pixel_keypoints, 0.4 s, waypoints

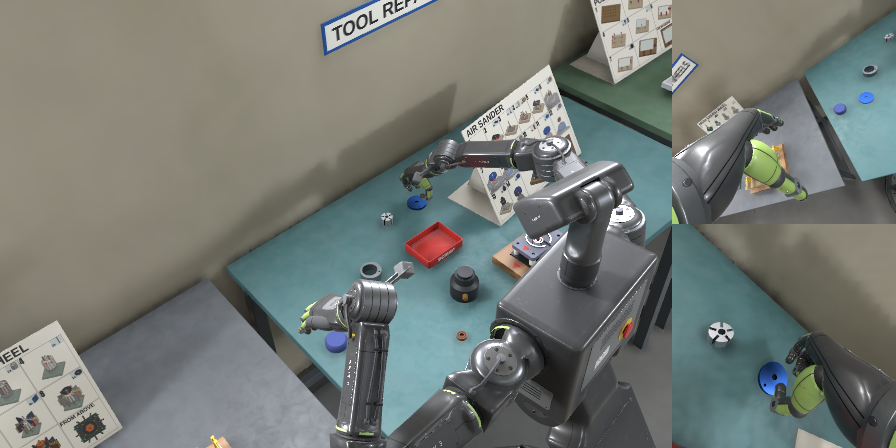R 238 -85 2036, 11 72 69, -68 -45 58, 20, tips 17 23 107, 17 72 108, 6 43 75, -10 40 66, -22 39 60. L 9 207 1258, 10 72 69, 72 43 -55, 96, tips 15 12 123, 21 -106 124, 4 -106 125, -13 -107 122, -28 -104 102. Base. Camera 2266, -10 -72 -69

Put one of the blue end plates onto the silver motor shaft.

R578410502585462501573451503t499499500i500500500m500500500r500500500l500500500 L498604500t500500500 B500500500
